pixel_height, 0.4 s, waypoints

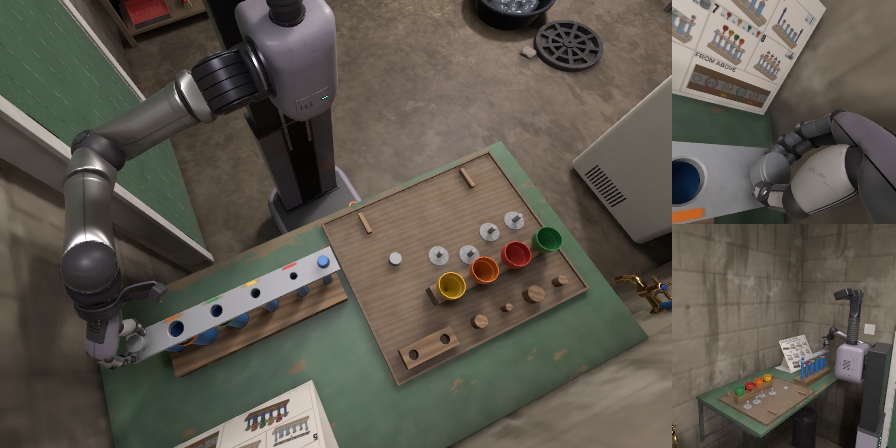R -384 651 23, 2 100 -1, -31 -1 -95, 23, tips 13 21 104, 20 57 105, 5 56 105, -8 36 47. Base. Camera 869, -3 93 36, 100 3 0

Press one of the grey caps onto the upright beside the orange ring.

R137343212500500500484t502529489i498484494m500487494r500499501 B500500500
